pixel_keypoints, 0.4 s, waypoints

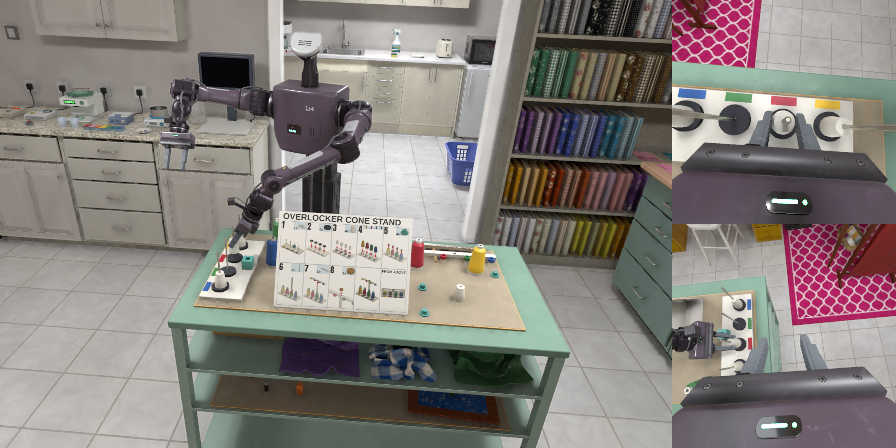R -572 -203 1746, -8 99 -13, -100 -7 5, 46. L -377 65 1809, -56 71 42, 8 -46 89, 33. Base. Camera 1808, 4 -89 -46

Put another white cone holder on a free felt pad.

R343365500 L413499507400528510395541503 B500500500
